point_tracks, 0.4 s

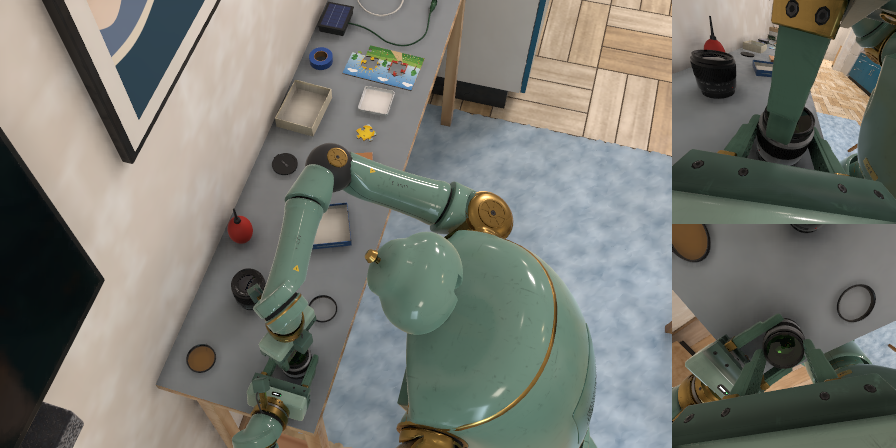R -81 244 1535, 6 51 86, 56 -73 39, 53. L -78 261 1572, 31 -67 68, 95 24 -19, 63. Base. Camera 2315, -6 -50 -86
0: (285.5, 325.5, 1.432)
1: (281.1, 365.8, 1.521)
2: (303.5, 335.6, 1.549)
10: (273.2, 406.3, 1.491)
11: (315.3, 361.9, 1.564)
12: (275.5, 350.3, 1.580)
base: (0.000, 0.000, 0.000)

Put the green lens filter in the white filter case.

0: (285.1, 325.1, 1.430)
1: (284.8, 365.0, 1.519)
2: (299.3, 335.2, 1.548)
10: (273.4, 406.4, 1.491)
11: (311.3, 360.8, 1.567)
12: (279.7, 351.5, 1.579)
